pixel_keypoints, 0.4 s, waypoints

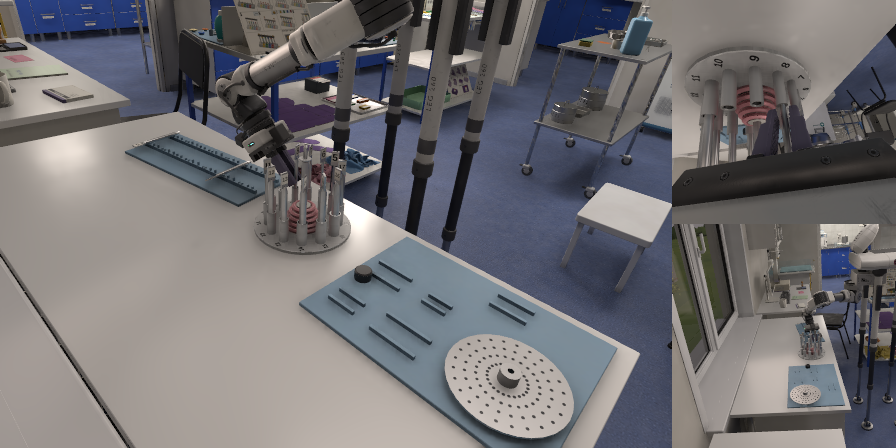R -94 -100 992, 53 83 19, 43 -45 78, 15. Base. Camera 529, 7 -84 -53

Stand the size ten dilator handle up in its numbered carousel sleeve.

R413334504435413503446404507 B500500500
